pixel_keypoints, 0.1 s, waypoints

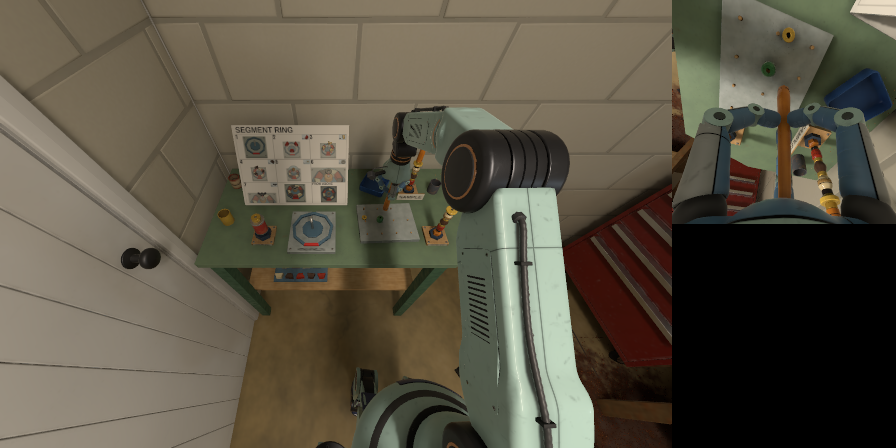R 189 -106 786, -1 57 82, 16 -81 57, 9, tips 0 -13 132, 11 6 132, -11 6 132. Base. Camera 713, 0 -58 -82

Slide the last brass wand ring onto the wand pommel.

R560415503552457507552451499t500508495i488493492m511494492 B500500500
